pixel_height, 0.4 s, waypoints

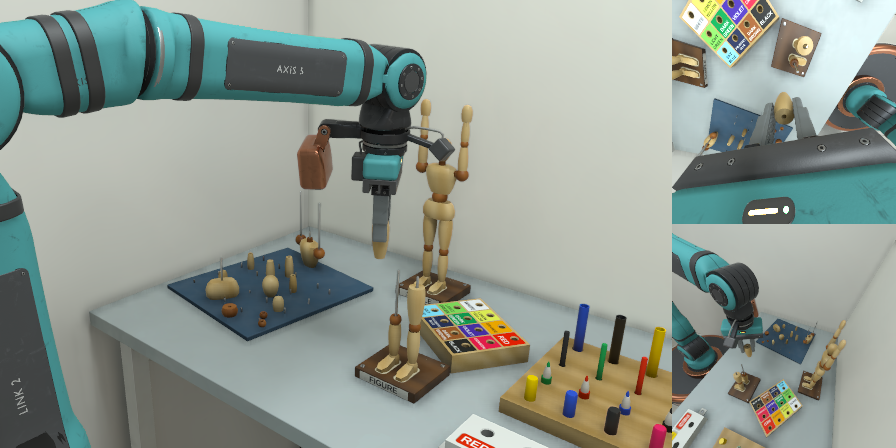R 73 352 938, 0 100 1, -17 1 -99, 25. Camera 577, 1 34 94, 100 -2 0

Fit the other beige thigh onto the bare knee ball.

R400232231499500500475
